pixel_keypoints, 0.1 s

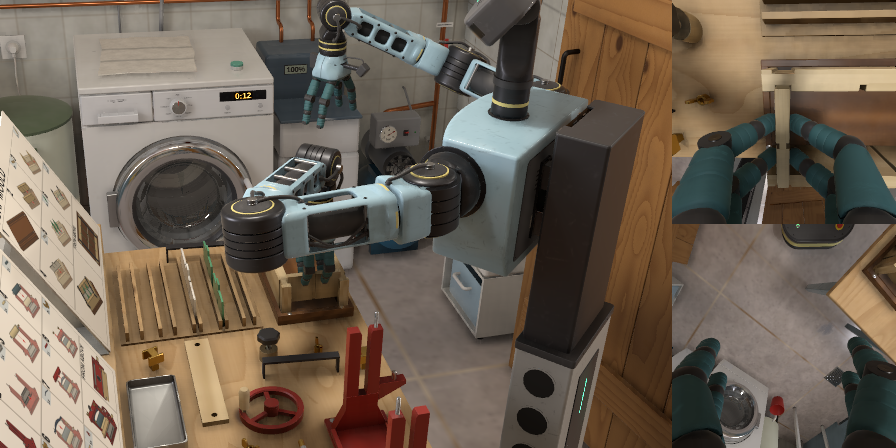R -13 -246 1963, -4 88 48, -54 39 -75, 112, tips 19 -66 131, 19 66 131, -19 66 131, -19 -66 131. L -42 93 1650, -4 89 46, -26 -45 85, 5, tips 19 10 130, 19 -12 131, -19 -11 131, -19 10 130. Base. Camera 955, 4 -88 -48

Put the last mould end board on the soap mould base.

R495253500 L479493502475575501477583503t500478488i500532479m500533478r500471481 B500500500
